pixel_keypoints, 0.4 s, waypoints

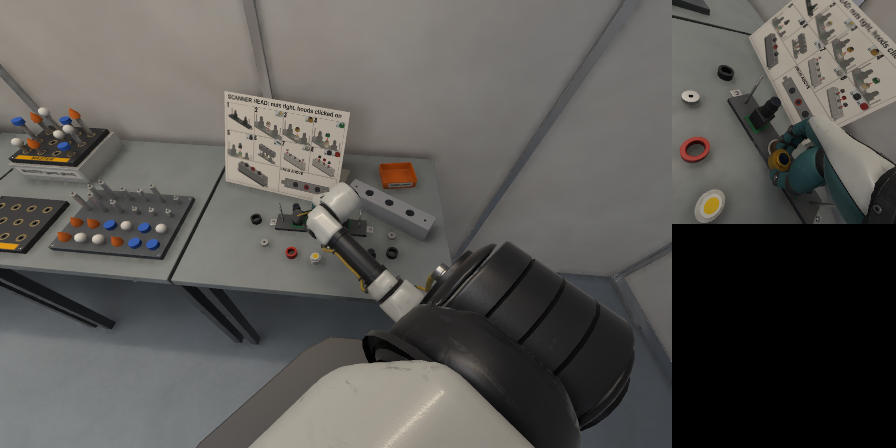R -39 -4 826, 0 60 80, -36 -75 56, 26, tips 15 25 124, 24 66 126, 6 66 125, -10 40 59, -21 40 54. Base. Head -41 53. Camera 1539, 0 -60 -80

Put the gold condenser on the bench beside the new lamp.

R490497483494539491490527481t501515496i498493498m500494498r500501498l500501498 B500500500
